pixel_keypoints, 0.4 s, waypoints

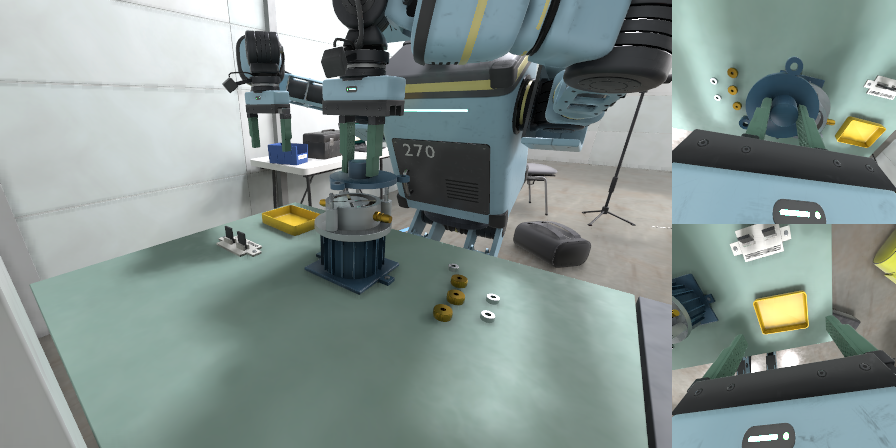R -163 -197 760, 1 93 36, -76 -23 61, 110. L 37 -88 466, 0 93 37, -76 -24 61, 35. Base. Camera 311, -1 -93 -36

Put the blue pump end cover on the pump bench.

R430302500 L541294299524444315550452324 B500500500
